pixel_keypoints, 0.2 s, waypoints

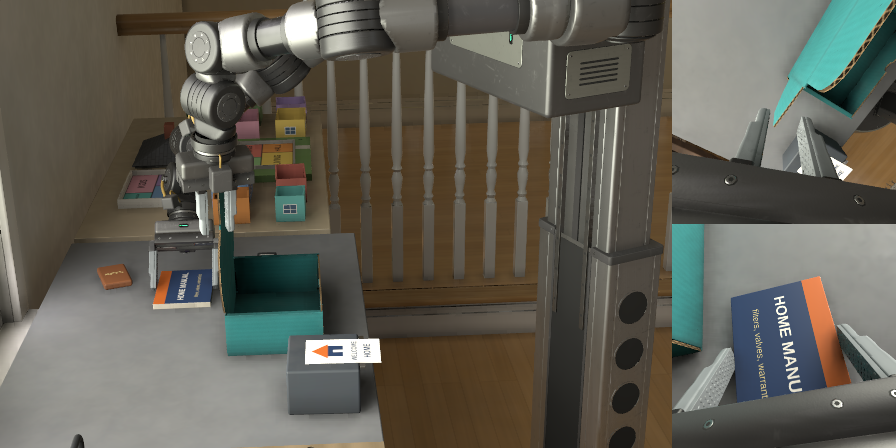R -285 111 2059, 5 92 -38, -100 4 -3, 104. L -185 0 1699, -2 87 49, 94 -14 31, 30. Base. Camera 863, -3 -93 -36

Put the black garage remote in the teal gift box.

R349498500379584499319588499 L379395500396496500365502500 B500500500
